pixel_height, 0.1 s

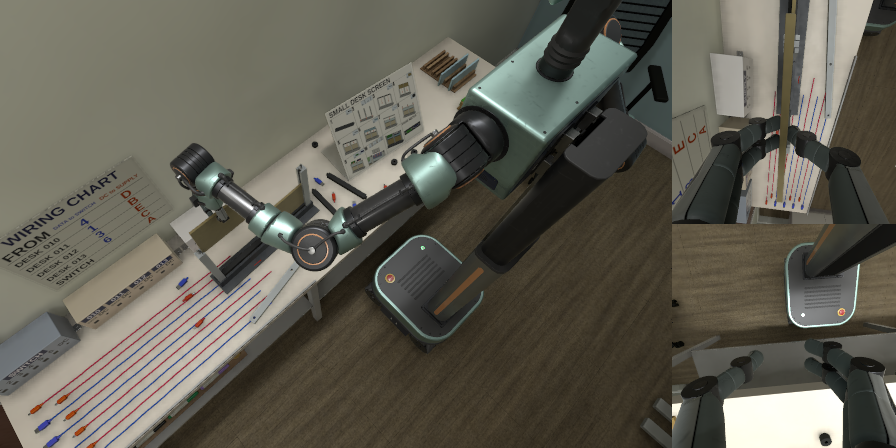R 548 1186 807, 1 100 -7, -75 -4 -66, 45, tips 0 -31 145, 12 30 146, -12 30 146. L -322 908 470, -7 100 0, 72 5 -69, 2, tips 0 10 145, 12 -9 146, -12 -9 146. Base. Camera 1271, 0 90 44, 100 0 0

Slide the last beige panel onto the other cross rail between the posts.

R481168084500500500501t500500500i500500500m500500500 L216216355502500498498t500479489i500516492m500516492 B500500500
